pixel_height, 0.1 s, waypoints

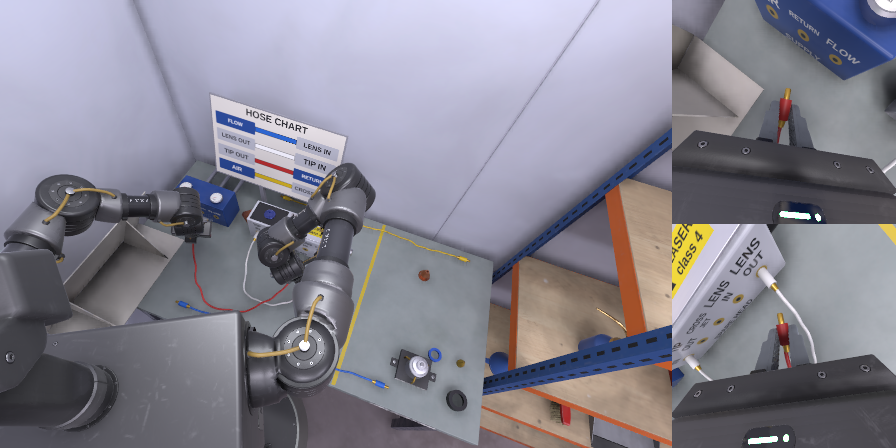R -19 970 431, 18 92 35, 66 15 -74, 15. L -389 971 558, -25 90 36, 97 22 11, 15. Base. Camera 1063, 8 84 54, 100 -9 0

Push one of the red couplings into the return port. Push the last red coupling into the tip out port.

R278253088505462503485 L191222087501533508486 B500500500
